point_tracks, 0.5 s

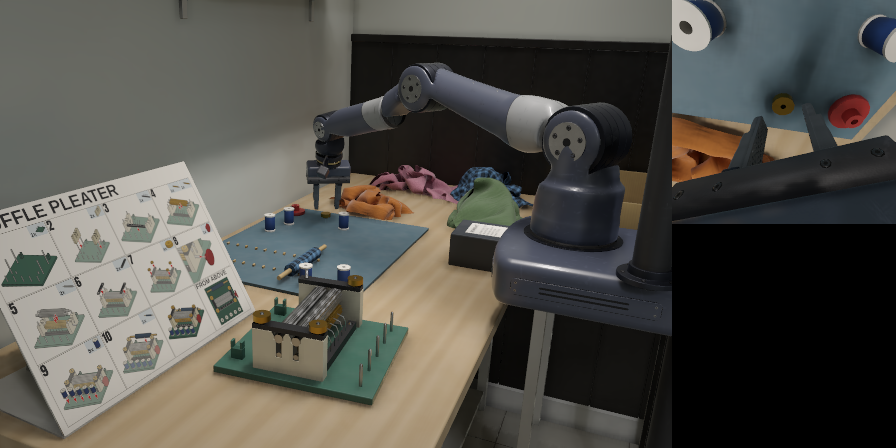R -26 -54 1678, -5 85 53, -99 2 -14, 43. Base. Camera 510, 2 -95 -31
0: (327.6, 162.6, 1.615)
1: (337.2, 202.6, 1.683)
2: (313.7, 203.1, 1.674)
base: (0.000, 0.000, 0.000)

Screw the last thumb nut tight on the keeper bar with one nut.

0: (326.7, 162.5, 1.614)
1: (336.3, 202.6, 1.682)
2: (312.8, 203.0, 1.673)
